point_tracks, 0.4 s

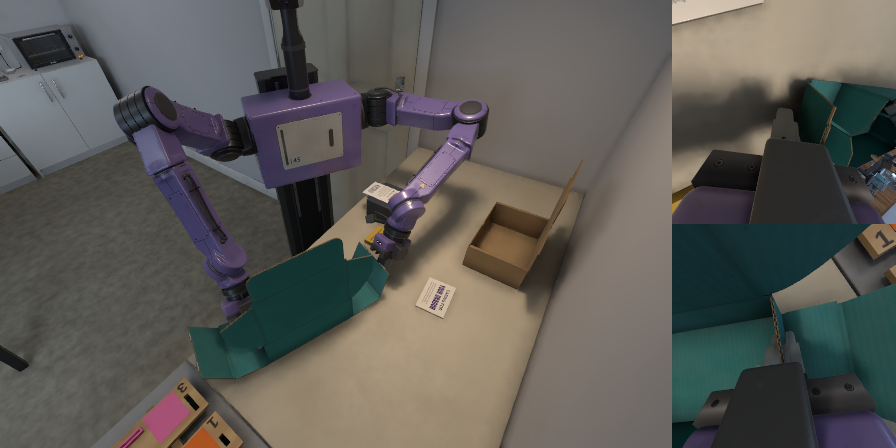R -177 276 747, 34 92 18, -85 39 -35, 7. L 118 141 868, -28 88 39, -80 1 -60, 0. Base. Camera 725, -6 -73 -68
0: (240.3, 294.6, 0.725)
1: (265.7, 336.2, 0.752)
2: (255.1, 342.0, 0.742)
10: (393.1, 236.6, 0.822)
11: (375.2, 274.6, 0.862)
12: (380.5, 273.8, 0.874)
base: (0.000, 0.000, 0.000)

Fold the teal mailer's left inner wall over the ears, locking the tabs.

0: (240.3, 295.8, 0.727)
1: (264.6, 338.0, 0.751)
2: (256.7, 342.3, 0.745)
10: (386.7, 236.1, 0.811)
11: (368.4, 276.8, 0.839)
12: (377.7, 275.5, 0.860)
